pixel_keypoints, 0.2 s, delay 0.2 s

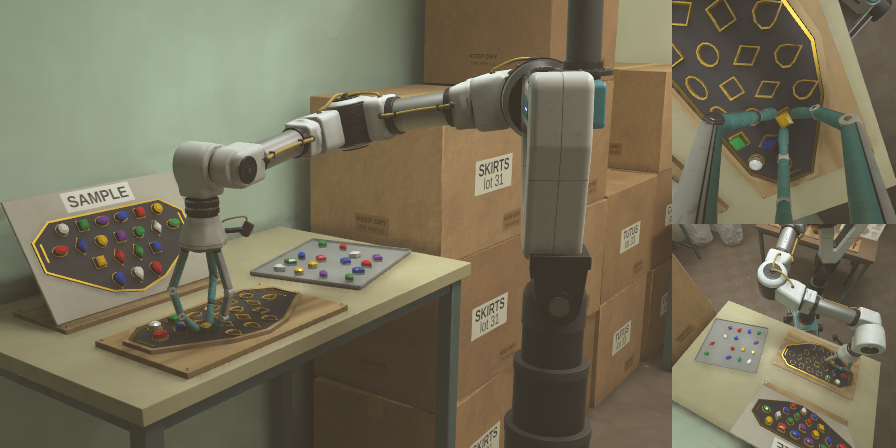R -232 181 1568, 0 97 23, -12 23 -97, 22, tips 0 -17 199, 15 8 198, -16 9 199. Base. Camera 569, 0 -97 -23

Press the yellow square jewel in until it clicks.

R375538500381627503373641497t500494501i506503501m495502500 B500500500
